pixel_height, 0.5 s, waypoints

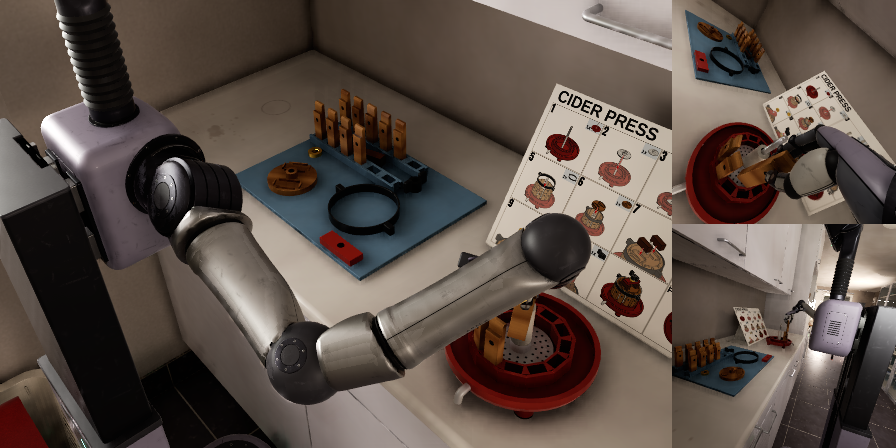R 202 671 667, -7 100 5, 36 -2 93, 9, tips 13 27 104, 20 49 105, 5 49 106, -8 36 47. Base. Camera 868, -4 63 78, 100 7 0

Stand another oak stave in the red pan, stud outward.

R523328136500500500491t501512497i499495498m500494498r500500500 B501501500
